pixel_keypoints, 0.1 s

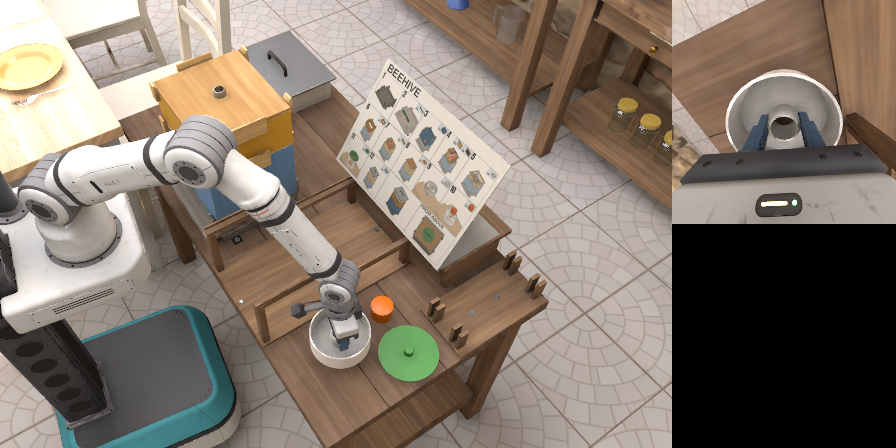R 9 248 1371, 1 62 79, -31 -75 59, 43. Base. Camera 1288, 0 -61 -79

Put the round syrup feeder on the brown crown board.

R504604465507663470499633466 B500500500
